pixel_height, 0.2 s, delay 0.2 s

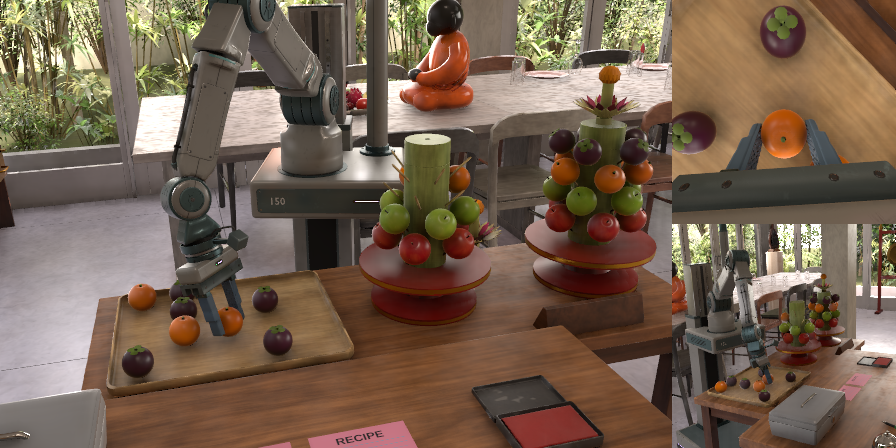R -200 555 968, 24 96 -13, -45 0 -89, 48. Base. Camera 590, -1 37 93, 100 2 0

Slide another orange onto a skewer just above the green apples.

R245291092504501504497 B500500500
